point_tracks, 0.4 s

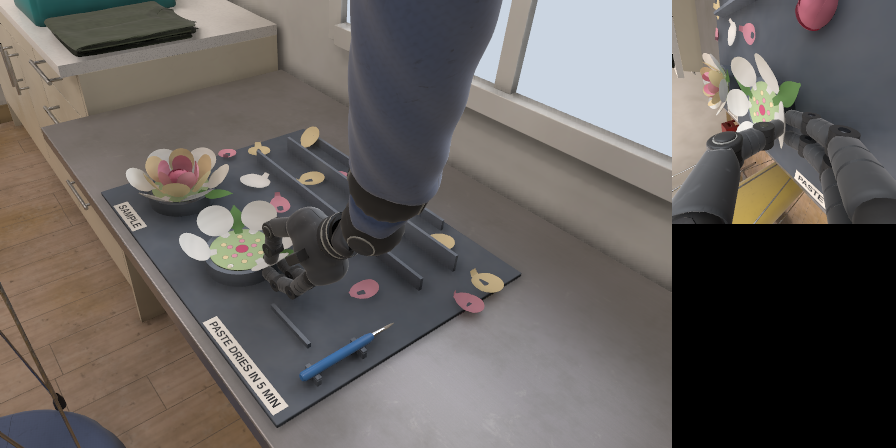R -94 61 870, -53 23 82, 45 89 4, 0, tips 0 -10 176, 15 10 178, -15 10 178. Base. Camera 634, 3 -80 -60
0: (312.6, 246.3, 0.772)
1: (272.3, 255.7, 0.870)
2: (278.1, 267.0, 0.871)
3: (0.000, -0.010, 0.176)
4: (0.015, 0.010, 0.178)
5: (-0.015, 0.010, 0.178)
base: (0.000, 0.000, 0.000)

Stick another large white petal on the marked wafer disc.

0: (312.8, 247.4, 0.774)
1: (272.5, 256.7, 0.871)
2: (278.3, 267.9, 0.872)
3: (0.000, -0.008, 0.175)
4: (0.015, 0.008, 0.177)
5: (-0.015, 0.009, 0.178)
